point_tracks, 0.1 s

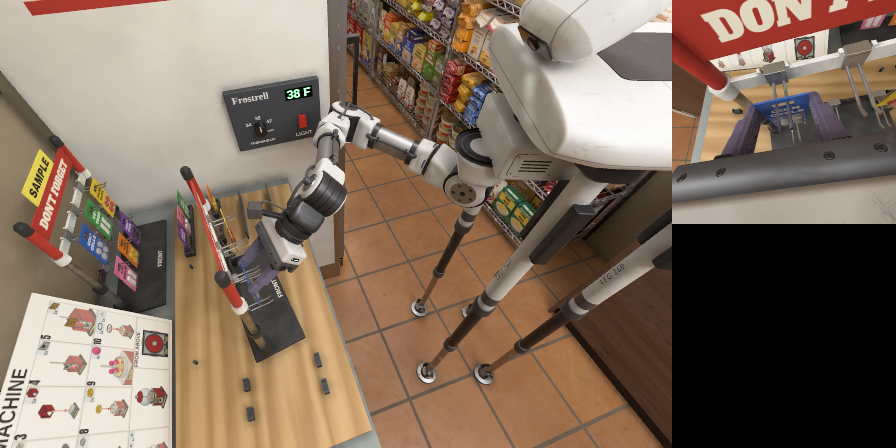R -171 100 618, -67 69 28, -47 -68 56, 56. Base. Camera 1683, -1 -63 -78
0: (286.9, 232.0, 0.585)
1: (255.4, 288.2, 0.597)
2: (243.4, 258.8, 0.639)
base: (0.000, 0.000, 0.000)

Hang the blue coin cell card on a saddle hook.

0: (287.0, 231.9, 0.584)
1: (256.3, 290.2, 0.594)
2: (242.8, 256.9, 0.642)
